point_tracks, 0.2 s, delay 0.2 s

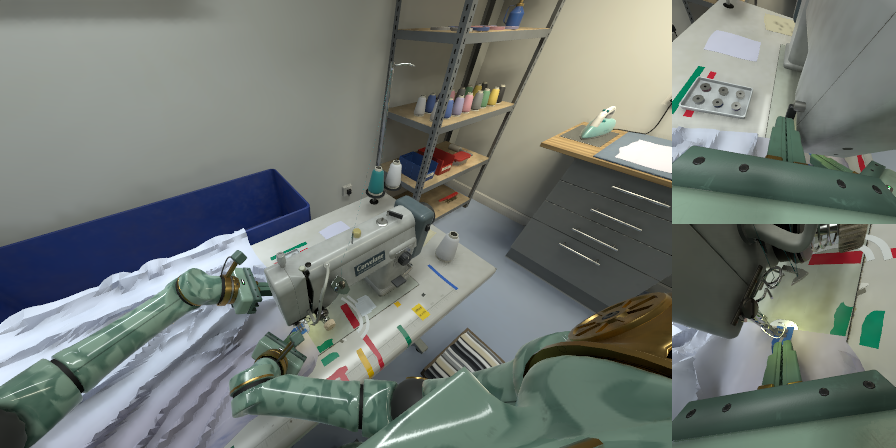R -112 308 630, 18 3 98, 87 47 -18, 1. L -155 175 630, 72 17 68, 51 53 -68, 0. Base. Head -28 42. Camera 673, 0 -74 -67
0: (273.8, 361.9, 0.512)
1: (290.2, 335.1, 0.632)
2: (296.7, 339.4, 0.628)
10: (232.7, 288.8, 0.549)
11: (279.0, 290.6, 0.623)
12: (276.4, 285.2, 0.637)
base: (0.000, 0.000, 0.000)
head: (-0.487, 0.732)

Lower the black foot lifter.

0: (271.1, 359.9, 0.514)
1: (290.1, 335.0, 0.633)
2: (296.3, 338.9, 0.628)
10: (232.5, 289.2, 0.551)
11: (278.9, 291.6, 0.624)
12: (275.7, 285.0, 0.641)
base: (0.000, 0.000, -0.001)
